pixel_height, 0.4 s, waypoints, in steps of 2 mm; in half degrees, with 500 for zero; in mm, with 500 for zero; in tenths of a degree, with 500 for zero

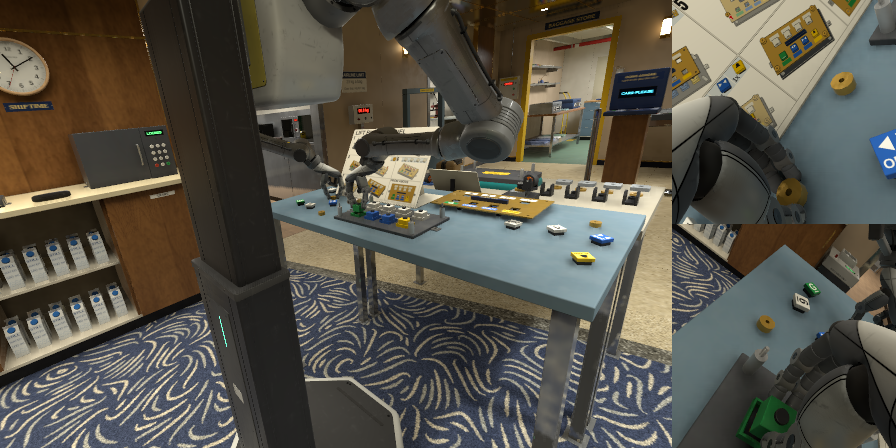R 48 297 1043, 0 100 0, -67 0 74, 25, tips 15 29 134, 26 70 135, 6 70 135, -11 47 60. L -41 330 1318, 0 100 0, -98 0 -21, 17, tips 16 -32 134, 26 -66 135, 7 -66 135, -11 -46 60. Base. Camera 1196, -3 33 94, 100 9 0

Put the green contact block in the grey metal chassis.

R357204447500502500485t500516496i499492498m500493497r500500500 L332195433500500500485t495481494i498511496m500507497r500500500 B500500500
